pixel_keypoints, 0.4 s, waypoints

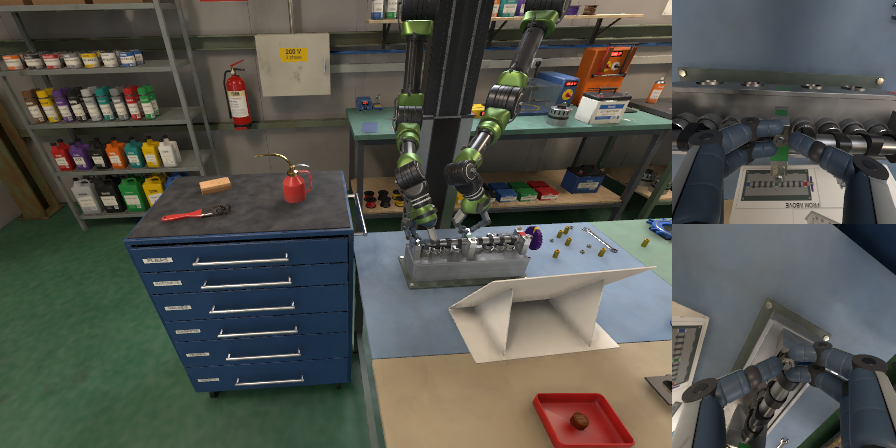R 275 66 1062, 2 83 56, -62 -43 66, 3, tips 0 -10 128, 12 13 130, -12 8 130. L 459 27 1112, 2 83 56, 100 -2 -1, 7, tips 0 13 130, 12 -10 132, -12 -13 130. Base. Camera 802, -2 -83 -56

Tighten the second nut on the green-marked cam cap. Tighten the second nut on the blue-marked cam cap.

R586483500583530503579527497t500506496i500493496m500497498 L638467497633513492628509502t500489494i500508495m500508496 B500500500
